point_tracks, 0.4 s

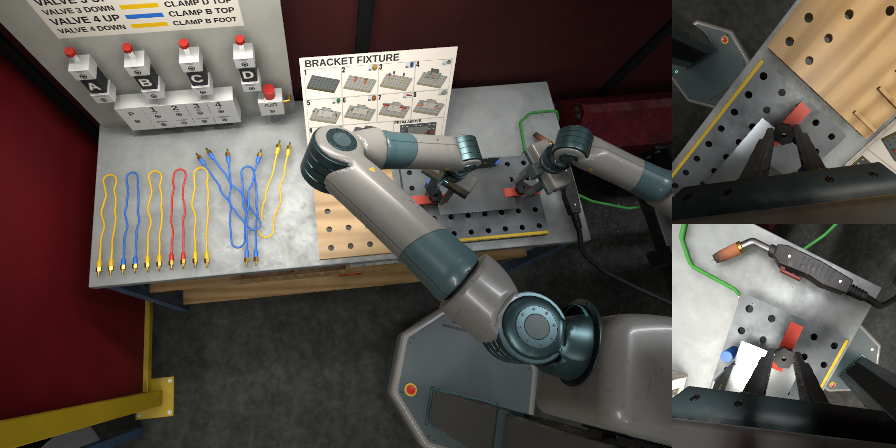R 529 -102 1222, -2 29 96, 35 90 -27, 36. L 280 -80 1211, -2 30 95, -82 -55 16, 36. Base. Camera 1199, 2 -29 -96
0: (542.1, 169.3, 1.107)
1: (517.4, 178.2, 1.230)
2: (526.7, 195.5, 1.215)
10: (446.1, 177.6, 1.097)
11: (426.4, 189.3, 1.216)
12: (443.5, 200.0, 1.207)
base: (0.000, 0.000, 0.000)

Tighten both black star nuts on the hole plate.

0: (542.3, 168.8, 1.107)
1: (510.8, 182.3, 1.225)
2: (533.7, 190.5, 1.218)
10: (446.5, 177.3, 1.095)
11: (423.7, 196.4, 1.208)
12: (446.6, 191.7, 1.213)
